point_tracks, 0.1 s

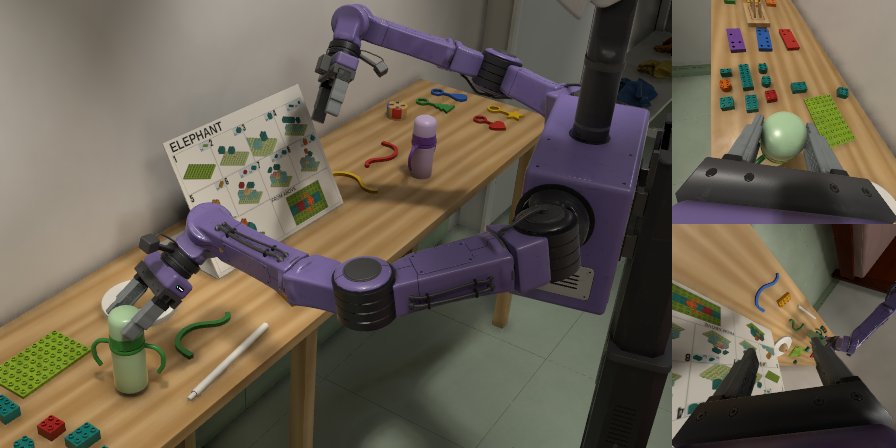R -22 -233 1951, -28 94 -18, 36 -7 -93, 74. L -356 163 1560, -68 73 -4, -54 -46 70, 55. Base. Camera 1120, 4 -85 -52
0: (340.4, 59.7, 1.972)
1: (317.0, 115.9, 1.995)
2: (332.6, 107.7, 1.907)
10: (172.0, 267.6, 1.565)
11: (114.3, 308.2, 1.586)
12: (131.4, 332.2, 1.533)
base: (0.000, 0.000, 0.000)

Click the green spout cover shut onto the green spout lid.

0: (340.5, 59.7, 1.972)
1: (317.0, 115.9, 1.995)
2: (332.7, 107.7, 1.907)
10: (172.5, 271.5, 1.569)
11: (116.2, 313.8, 1.586)
12: (130.5, 334.0, 1.542)
